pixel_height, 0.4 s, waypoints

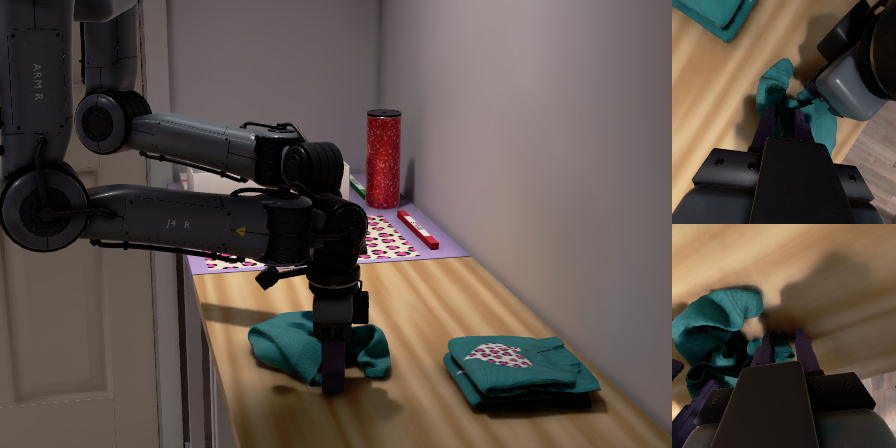R 0 581 1264, 1 100 1, -3 1 -100, 31. L 10 527 1357, 20 91 -37, -83 -5 -56, 26. Base. Camera 595, 0 28 96, 100 -1 0

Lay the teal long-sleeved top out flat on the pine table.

R331377010499499500489 L340312066500500500491 B500500500
